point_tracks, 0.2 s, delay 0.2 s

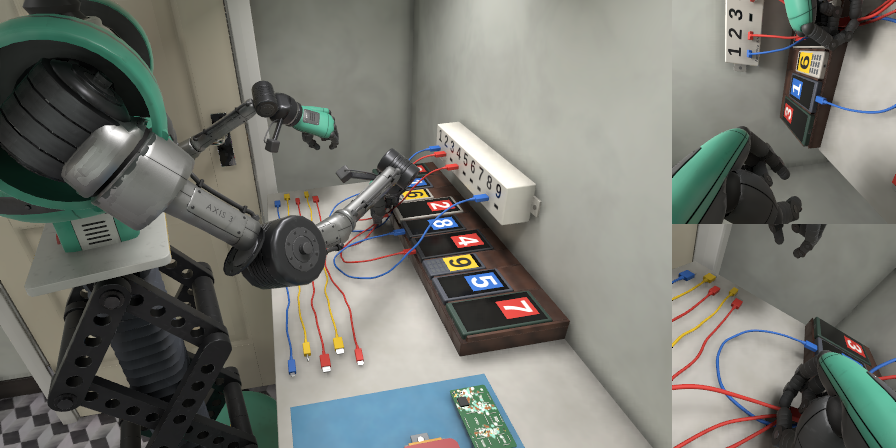R 91 -11 1033, -5 80 60, -2 -60 80, 0, tips 17 39 106, 19 52 109, 7 44 63, -11 43 56, -22 41 51. L -30 -200 1134, 12 30 95, -99 0 12, 11, tips 15 -29 124, 15 -66 126, 6 -43 74, -10 -40 66, -21 -39 60. Base. Camera 1418, -6 -85 -52
0: (379.6, 173.7, 0.961)
1: (374.4, 220.7, 1.025)
2: (373.6, 215.7, 1.041)
3: (0.017, 0.039, 0.106)
4: (0.019, 0.052, 0.109)
5: (0.007, 0.044, 0.063)
6: (-0.011, 0.043, 0.056)
7: (-0.022, 0.041, 0.051)
10: (315.8, 120.7, 1.020)
11: (317.2, 145.2, 1.135)
12: (329.1, 145.0, 1.132)
13: (0.015, -0.029, 0.124)
14: (0.015, -0.066, 0.126)
15: (0.006, -0.043, 0.074)
16: (-0.010, -0.040, 0.066)
17: (-0.021, -0.039, 0.060)
base: (0.000, 0.000, 0.000)

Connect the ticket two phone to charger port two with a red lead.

0: (384.8, 172.7, 0.962)
1: (376.5, 219.8, 1.025)
2: (375.6, 214.7, 1.041)
3: (0.020, 0.053, 0.098)
4: (0.022, 0.039, 0.099)
5: (0.007, 0.044, 0.064)
7: (-0.022, 0.042, 0.052)
10: (315.8, 120.8, 1.020)
11: (317.3, 145.2, 1.135)
12: (329.1, 145.0, 1.132)
14: (0.015, -0.065, 0.126)
15: (0.006, -0.044, 0.074)
